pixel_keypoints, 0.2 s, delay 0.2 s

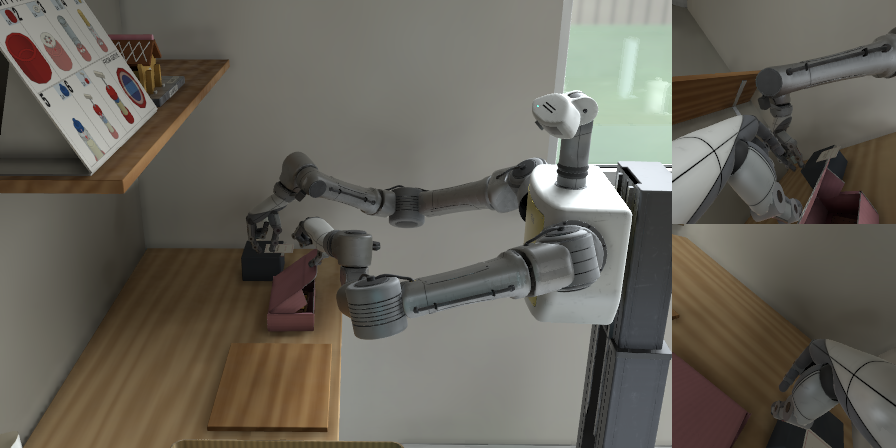R -189 63 2033, 6 93 35, -99 9 -7, 7, tips 16 34 135, 16 68 135, 7 47 80, -11 43 71. L -75 60 1911, -40 49 77, 45 84 -30, 46, tips 12 -8 134, 16 -94 135, 7 -47 80, -10 -44 71. Base. Camera 1784, -1 -93 -37

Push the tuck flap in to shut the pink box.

R413496481427555485416561477t500500500i499500500m500500500r500500499 L488499500476553499463516501t499500500i500500500m500500500r500500500 B500500500
